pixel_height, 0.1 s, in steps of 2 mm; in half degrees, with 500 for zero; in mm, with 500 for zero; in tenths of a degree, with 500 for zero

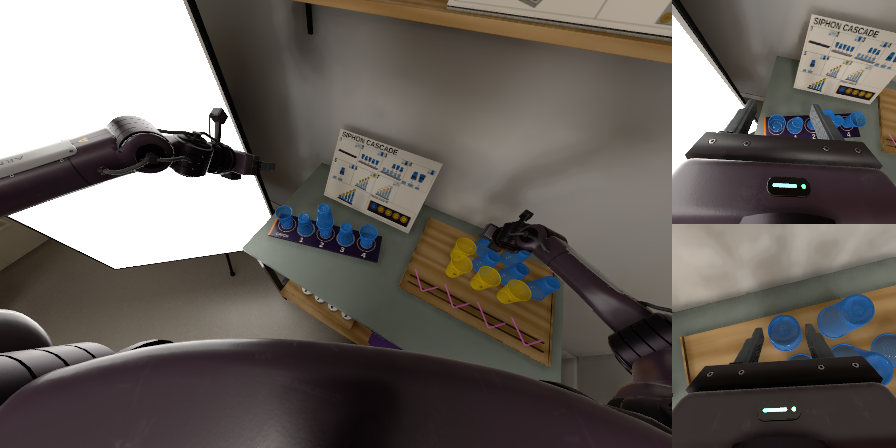R 574 709 415, 36 82 44, 77 0 -64, 60. L -217 417 492, 29 67 69, 92 -1 -39, 77. Base. Camera 1562, 0 83 56, 100 0 0

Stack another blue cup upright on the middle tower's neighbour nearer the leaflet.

R492239427500500500488 L257161573500500500500 B500500500
